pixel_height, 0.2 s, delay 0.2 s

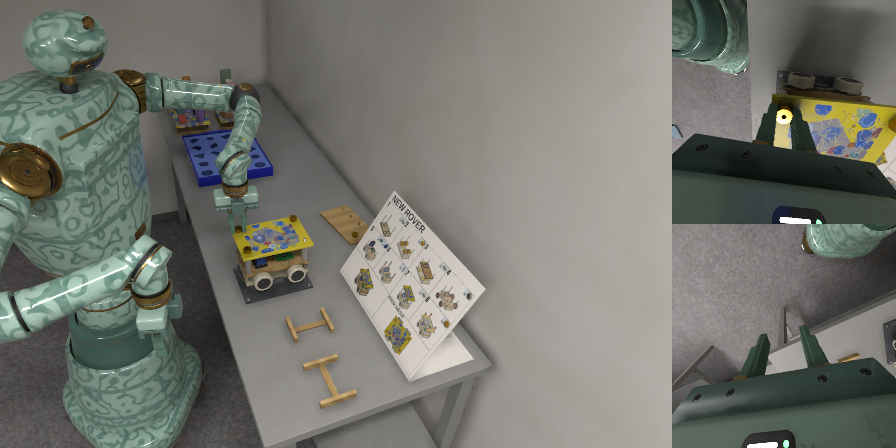R -294 786 646, 1 100 0, -14 0 99, 42. L -220 835 1088, 0 100 0, 96 0 28, 19. Base. Camera 1008, 4 59 80, 100 -6 0

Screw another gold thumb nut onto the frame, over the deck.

R163340223 L237227174500577500490 B500500500
